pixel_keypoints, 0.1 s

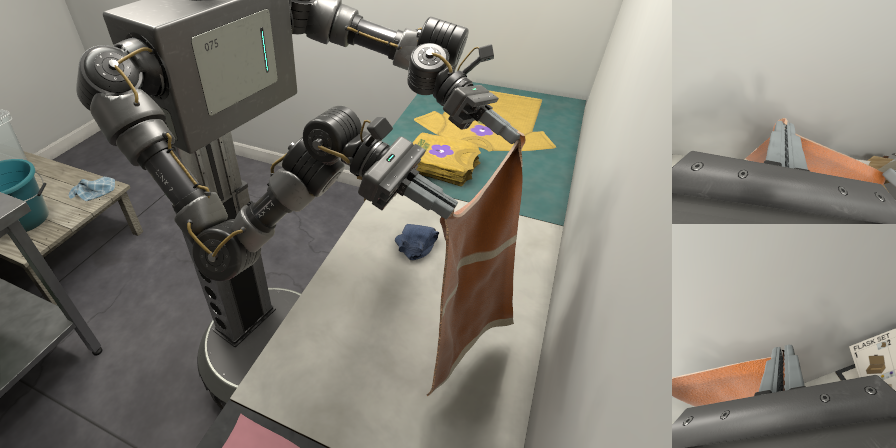R 163 -26 680, 81 56 -20, -56 63 -54, 5. L 315 -158 820, 66 67 -32, -63 27 -73, 2. Base. Camera 1772, -3 -75 -67

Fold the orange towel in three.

R526431552590490563583502568 L607330544650393557654391552 B500500500
